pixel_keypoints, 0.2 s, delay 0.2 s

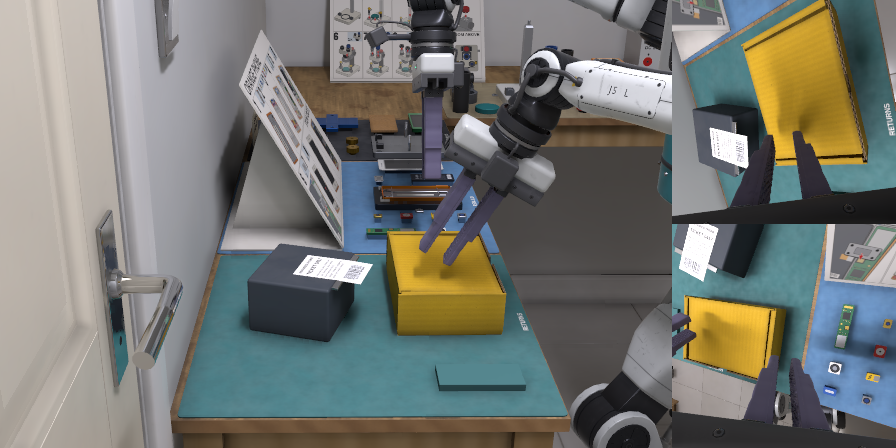R 142 -79 1299, 0 100 9, -1 -9 100, 15. L 133 30 1129, -47 77 43, 87 48 9, 24. Base. Camera 1355, 0 -92 -39

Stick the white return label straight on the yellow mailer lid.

R594298500595420500592419500 L646476481576563484557521480 B500500500
